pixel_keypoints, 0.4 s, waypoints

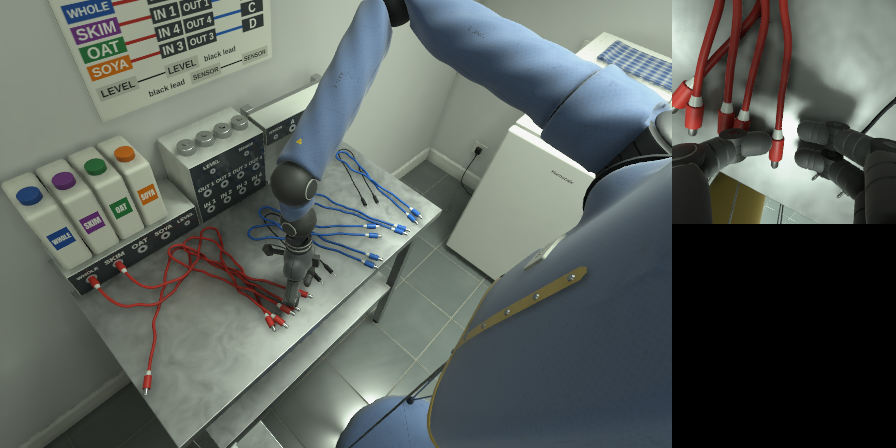R -95 170 1000, -6 69 73, 25 -69 68, 23, tips 0 -24 158, 15 22 160, -15 22 160. Base. Camera 898, 10 -63 -77

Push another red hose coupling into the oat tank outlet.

R463552515462604516466579519t500500501i500500500m500500500 B500500500
